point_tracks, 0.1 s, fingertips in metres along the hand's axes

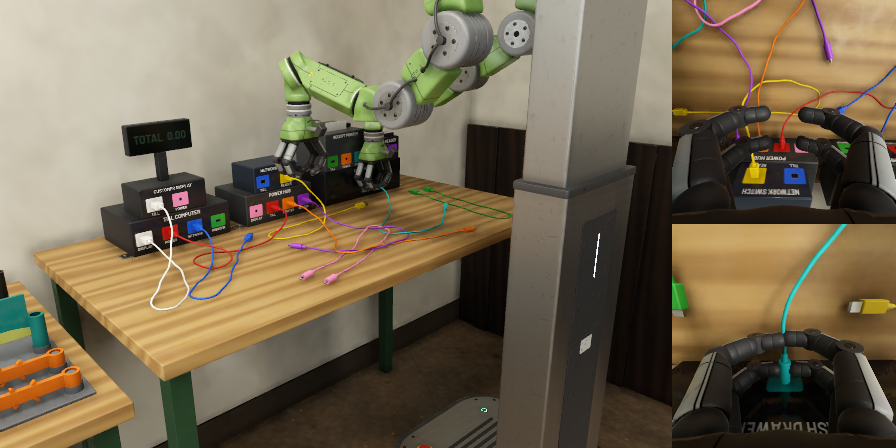R 117 -104 1770, 3 95 30, -74 23 -63, 0, tips 17 -4 128, 18 5 129, -18 11 128, -18 -10 128. L -85 -118 1439, 2 95 31, -75 22 -62, 27, tips 18 21 131, 18 -21 131, -18 -21 131, -18 21 131. Base. Camera 477, -2 -95 -31
0: (373.0, 149.6, 1.733)
1: (375.8, 188.0, 1.776)
2: (371.2, 189.3, 1.763)
3 thumb: (0.017, -0.004, 0.128)
4 index: (0.018, 0.005, 0.129)
5 middle: (-0.018, 0.011, 0.128)
6 ring: (-0.018, -0.010, 0.128)
10: (298.7, 126.9, 1.402)
11: (293.2, 177.1, 1.425)
12: (308.0, 173.9, 1.453)
13 thumb: (0.018, 0.021, 0.131)
14 index: (0.018, -0.021, 0.131)
15 middle: (-0.018, -0.021, 0.131)
16 ring: (-0.018, 0.021, 0.131)
base: (0.000, 0.000, 0.000)

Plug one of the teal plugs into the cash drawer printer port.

0: (370.7, 147.6, 1.738)
1: (373.3, 186.0, 1.782)
2: (368.7, 187.2, 1.769)
3 thumb: (0.018, 0.019, 0.107)
4 index: (0.018, -0.030, 0.092)
5 middle: (-0.018, -0.025, 0.094)
6 ring: (-0.018, 0.024, 0.096)
10: (298.4, 127.1, 1.403)
11: (292.9, 177.2, 1.426)
12: (307.7, 174.1, 1.455)
13 thumb: (0.018, 0.022, 0.130)
15 middle: (-0.018, -0.022, 0.131)
16 ring: (-0.018, 0.022, 0.131)
